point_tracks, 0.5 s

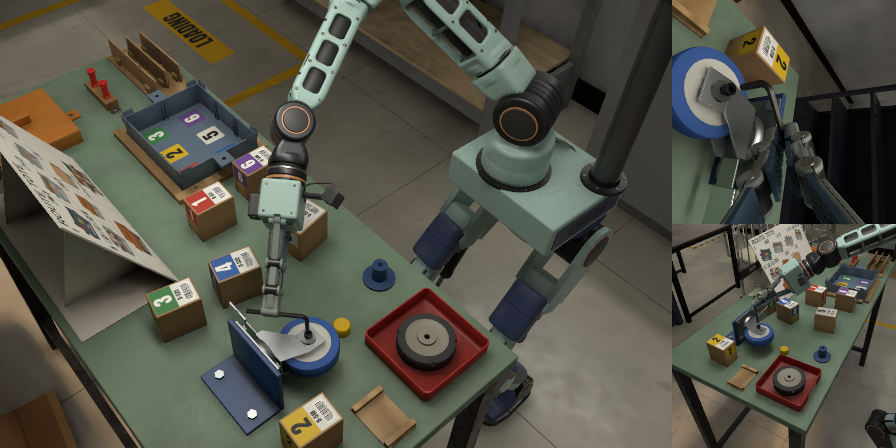R -97 120 1059, -10 98 -19, -5 -20 -98, 5. Base. Camera 1025, 1 -66 -75
0: (279.6, 224.6, 1.082)
1: (271.6, 303.3, 1.071)
2: (269.3, 301.8, 1.047)
base: (0.000, 0.000, 0.000)

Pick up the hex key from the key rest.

0: (280.0, 228.4, 1.086)
1: (272.4, 306.8, 1.076)
2: (270.6, 306.0, 1.056)
